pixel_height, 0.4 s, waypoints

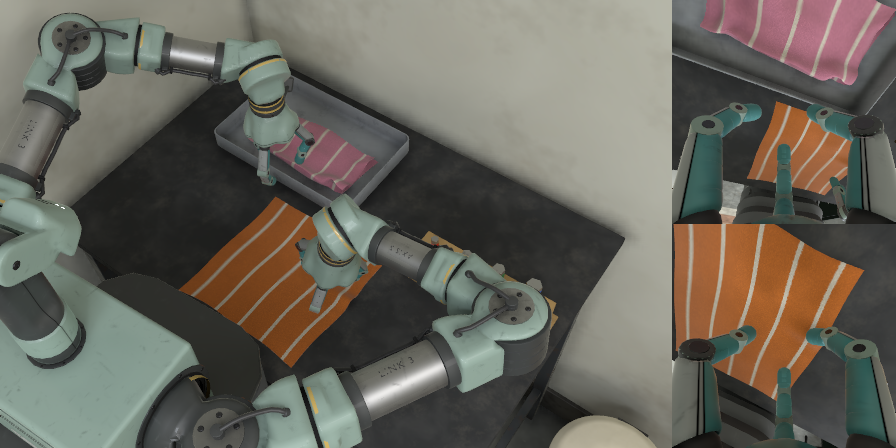R -78 1103 672, -19 96 20, 65 28 -71, 62, tips 0 -44 147, 32 18 146, -32 18 146. L -161 1050 900, 0 100 2, 98 0 22, 60, tips 0 38 146, 33 -19 147, -33 -19 147. Base. Camera 1153, -4 81 58, 100 5 0

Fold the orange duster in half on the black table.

R344264053484570493498t500506500i500501500m499501500 L277182077499474500500t500500500i500499500m499500500 B500500500
